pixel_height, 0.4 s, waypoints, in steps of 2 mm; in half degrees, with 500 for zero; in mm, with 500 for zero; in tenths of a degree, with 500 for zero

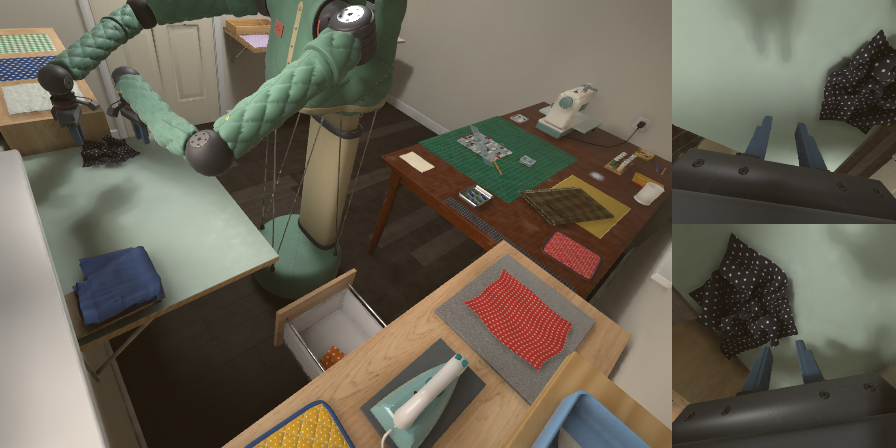R -801 755 1072, 0 100 0, 34 0 -94, 33. L -595 736 1100, 0 100 0, -82 1 58, 33. Base. Camera 1663, 11 69 72, 99 -16 0

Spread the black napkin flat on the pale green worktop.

R081144441500494500500 L128135439500489500500 B500500500
